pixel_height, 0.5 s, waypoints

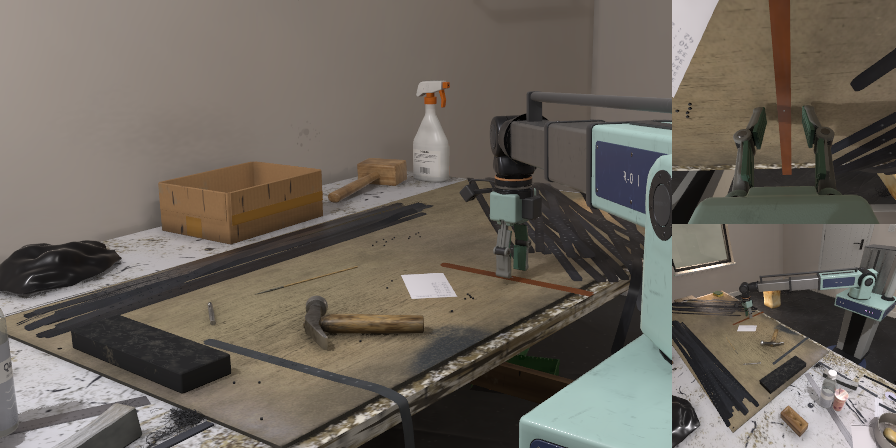R 292 469 1549, 0 100 0, 66 0 75, 44. Camera 493, -1 24 97, 100 3 0

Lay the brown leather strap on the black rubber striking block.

R513272011500500500496
